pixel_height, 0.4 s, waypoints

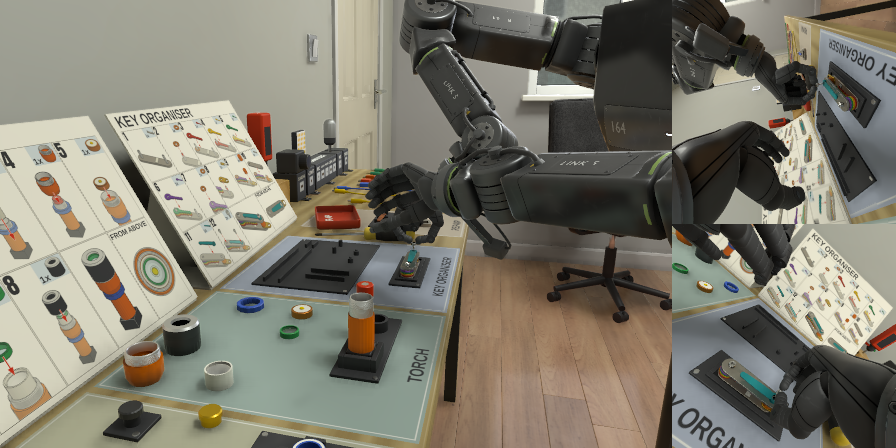R 123 270 833, -10 99 -3, -95 -9 28, 0, tips 15 30 90, 16 46 92, 6 37 59, -8 34 53, -18 33 48. L 57 192 716, -85 48 22, -11 26 -96, 40, tips 13 -13 105, 18 -66 105, 3 -66 105, -10 -67 102, -23 -68 92. Base. Camera 307, 0 27 96, 100 1 0

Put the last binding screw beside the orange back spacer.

R412246032t501502499i500497498m500500500r500500501l500500501 L378216115500500500501t500500500i500500500m500499500r500500500l500500500 B500500500
